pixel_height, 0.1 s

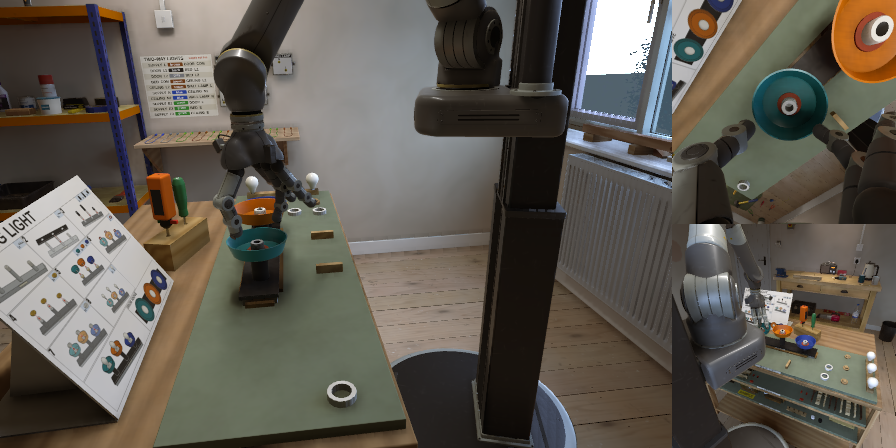R -165 296 821, 0 100 0, 66 0 75, 79, tips 0 -52 176, 30 123 159, 0 50 178, -30 122 159. Base. Camera 476, -1 35 94, 100 3 0

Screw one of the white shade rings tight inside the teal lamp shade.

R267232171500452500509t500495500i500503497m500504500r500503497 B500500500
